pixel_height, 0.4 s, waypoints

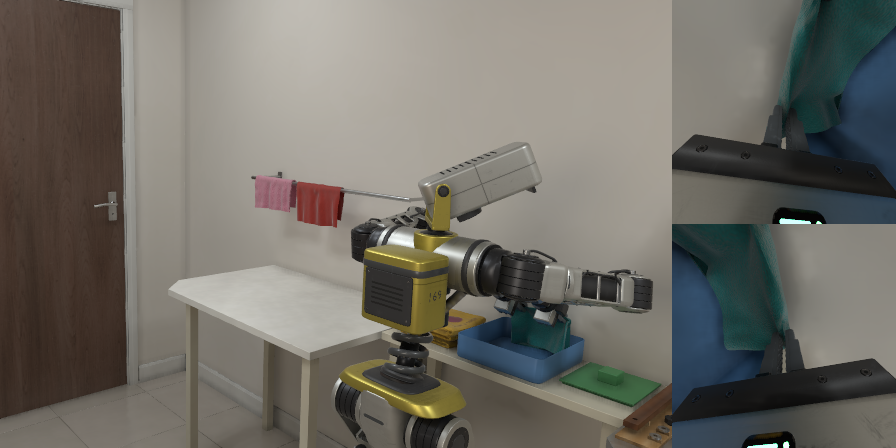R 683 522 1691, 62 53 58, 39 -85 37, 6. L 595 521 1783, 62 53 58, -39 85 -37, 7. Base. Camera 649, 1 16 99, 100 -4 0

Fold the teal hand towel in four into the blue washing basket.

R557325104496500504498 L517314105497499504497 B500500500
